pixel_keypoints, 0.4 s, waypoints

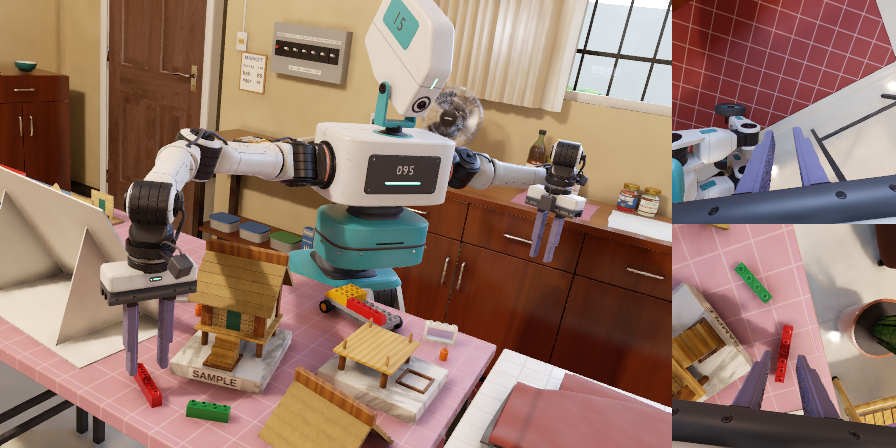R -292 213 899, -13 94 31, -81 8 -58, 36. L 518 77 1465, -13 94 31, 65 32 -69, 27. Base. Camera 1371, 13 -94 -31

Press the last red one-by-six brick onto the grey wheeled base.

R314615505330713505294725505
